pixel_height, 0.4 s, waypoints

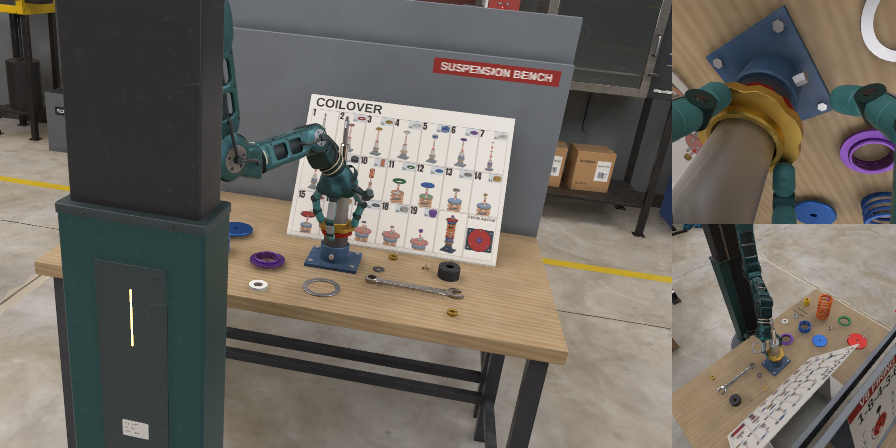R 48 576 1429, 4 98 19, -94 10 -32, 75, tips 0 -49 153, 38 22 153, -38 22 152. Base. Camera 692, 3 37 93, 100 -9 0

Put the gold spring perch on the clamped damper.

R334224113499500500535t500486500i516509499m483510501 B500500500
